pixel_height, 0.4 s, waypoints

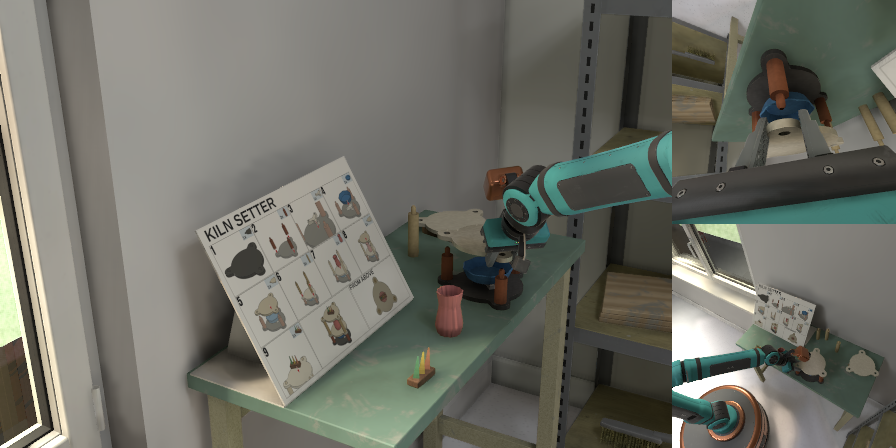R 297 691 1521, -11 79 61, -99 -1 -16, 36. Camera 789, -1 37 93, 100 3 0

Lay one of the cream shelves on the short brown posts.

R500263090500501500464
